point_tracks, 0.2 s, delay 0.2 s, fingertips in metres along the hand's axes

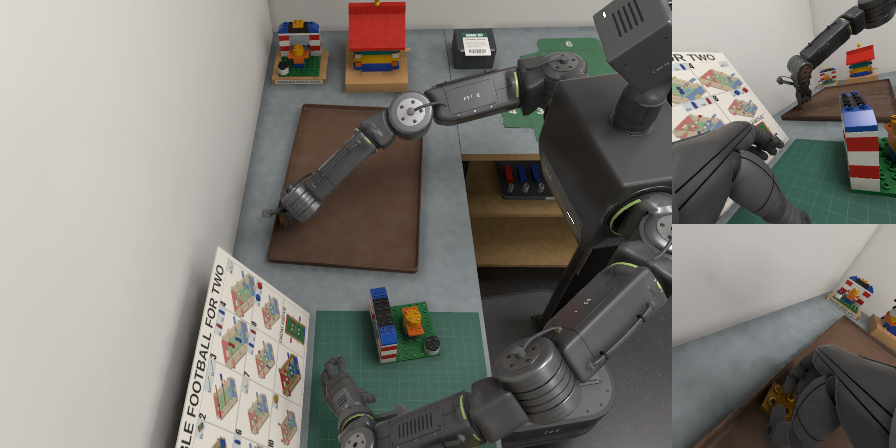R -128 -14 1385, -16 63 76, -17 -78 60, 7, tips 14 24 91, 15 53 91, 5 36 62, -8 33 56, -18 33 50. L 37 301 1063, 24 5 97, 68 71 -21, 81, tips 13 10 103, 18 -89 104, 3 -90 105, -11 -90 102, -24 -88 86. Base. Camera 1093, -5 -61 -79
0: (289.0, 185.0, 1.294)
1: (285.1, 221.5, 1.377)
2: (283.9, 213.1, 1.394)
3 thumb: (0.014, 0.024, 0.091)
4 index: (0.015, 0.053, 0.091)
5 middle: (0.005, 0.036, 0.062)
6 ring: (-0.008, 0.033, 0.056)
7 little: (-0.018, 0.033, 0.050)
10: (339.8, 393.7, 0.947)
11: (372.1, 398.4, 1.053)
12: (336.6, 358.7, 1.073)
13 thumb: (0.013, 0.010, 0.103)
14 index: (0.018, -0.089, 0.104)
15 middle: (0.003, -0.090, 0.105)
16 ring: (-0.011, -0.090, 0.102)
17 little: (-0.024, -0.088, 0.086)
base: (0.000, 0.000, 0.000)

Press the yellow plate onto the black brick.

0: (289.3, 185.2, 1.295)
1: (285.2, 220.5, 1.380)
2: (284.3, 214.3, 1.393)
3 thumb: (0.016, 0.034, 0.087)
4 index: (0.016, 0.045, 0.087)
5 middle: (0.005, 0.036, 0.061)
6 ring: (-0.008, 0.034, 0.054)
7 little: (-0.018, 0.033, 0.049)
10: (339.8, 393.5, 0.947)
11: (372.1, 398.3, 1.053)
12: (336.6, 358.6, 1.074)
